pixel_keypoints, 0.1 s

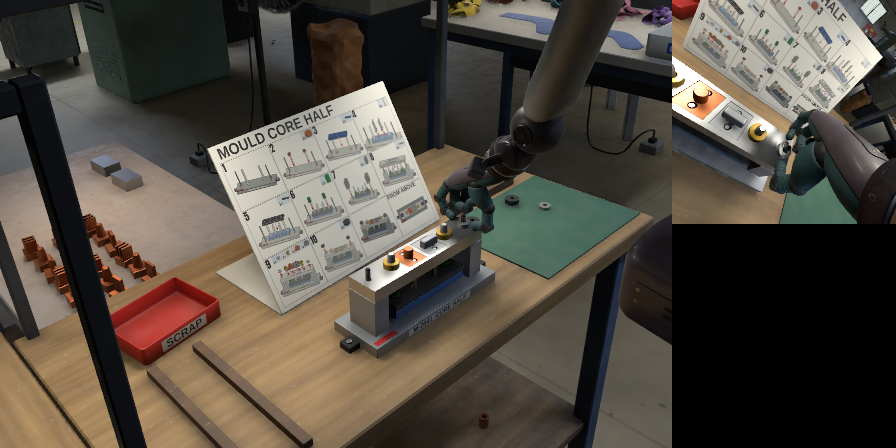R 219 4 1167, 5 86 50, -66 -35 66, 22, tips 17 21 106, 17 73 108, 6 43 73, -10 40 62, -22 40 57. Base. Camera 702, -6 -86 -50

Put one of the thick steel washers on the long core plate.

R630396494635498496619487493t500500500i500499500m500500501r500500502l500500502 B500500500
